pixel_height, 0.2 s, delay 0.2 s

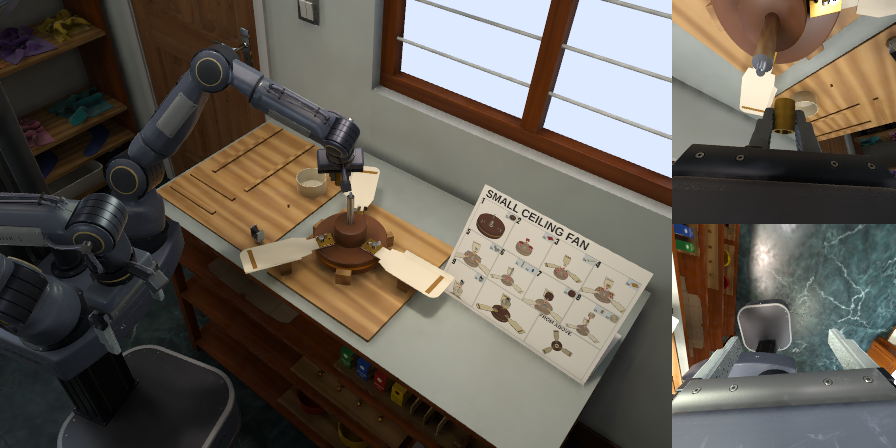R -345 801 603, 0 100 0, -39 0 -92, 110. L 2 962 1179, -2 88 48, -100 1 -5, 25. Base. Camera 1201, -1 69 72, 100 1 0

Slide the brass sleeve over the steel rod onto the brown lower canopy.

R135318400500500500500 L348178274528507501475 B500500500
